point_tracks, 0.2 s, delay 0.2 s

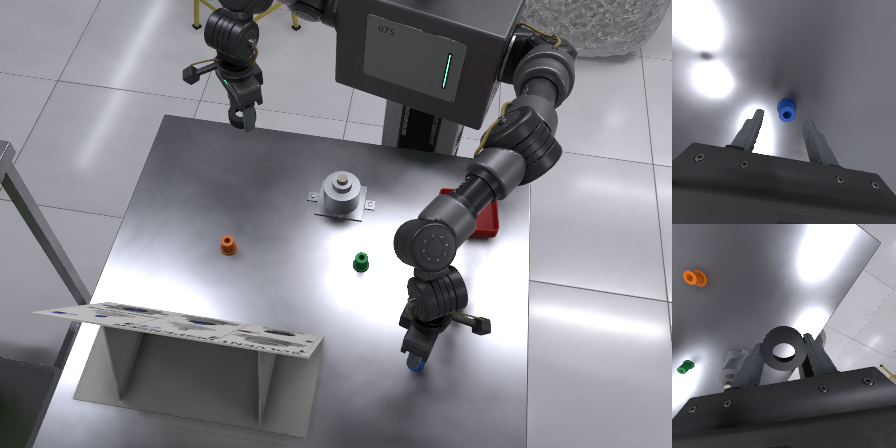R -186 -217 1388, -2 54 84, -50 -73 46, 53. L 150 219 1242, -2 55 84, -45 74 -50, 55. Camera 1218, 2 -54 -84
0: (235.7, 70.1, 1.287)
1: (249.6, 126.3, 1.371)
2: (233.5, 101.9, 1.405)
10: (428.4, 317.1, 1.141)
11: (411.2, 364.1, 1.223)
12: (427.3, 329.1, 1.260)

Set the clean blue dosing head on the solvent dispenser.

0: (235.9, 70.1, 1.287)
1: (248.5, 124.3, 1.374)
2: (234.9, 103.8, 1.402)
10: (423.0, 326.1, 1.163)
11: (406.3, 371.7, 1.245)
12: (422.4, 337.1, 1.282)
